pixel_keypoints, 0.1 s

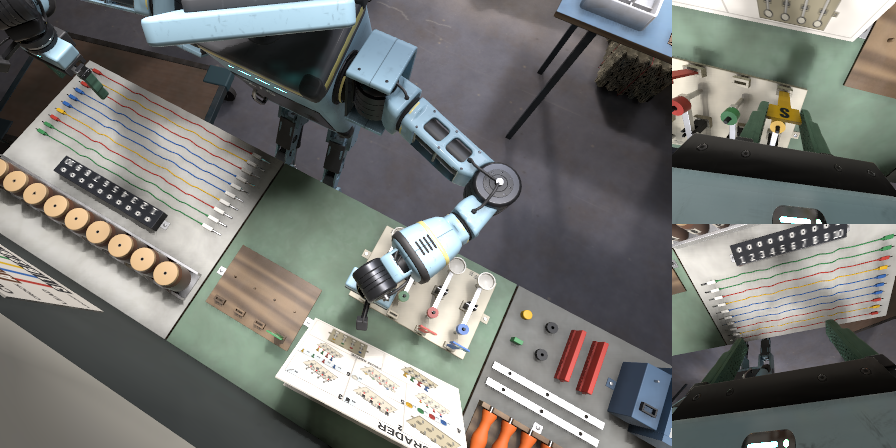R -572 -318 868, 1 31 95, -88 -45 15, 110. L 81 179 984, 1 31 95, -87 -46 16, 43. Base. Camera 1107, 0 -31 -95

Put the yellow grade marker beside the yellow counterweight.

R207227500 L534592501518593502544614500 B500500500
